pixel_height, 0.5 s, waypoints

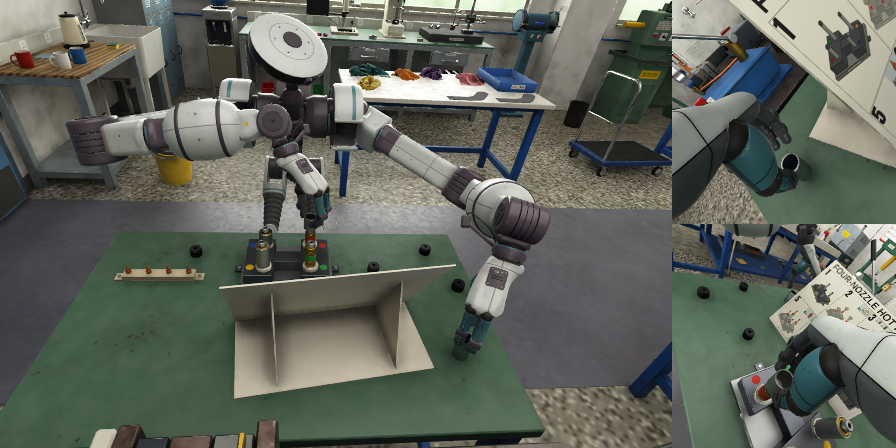R -32 568 819, 0 100 0, 69 0 -72, 26, tips 21 35 153, 34 81 155, 9 81 154. L 322 628 514, 0 100 0, 44 0 90, 43, tips 21 -26 153, 34 -90 155, 9 -90 155. Base. Camera 717, 4 58 81, 100 -6 0

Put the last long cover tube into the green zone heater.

R309226112500500500485t503519495i498489497m500492497 L465336063500500500499t500500500i500501500m500500500 B500500500
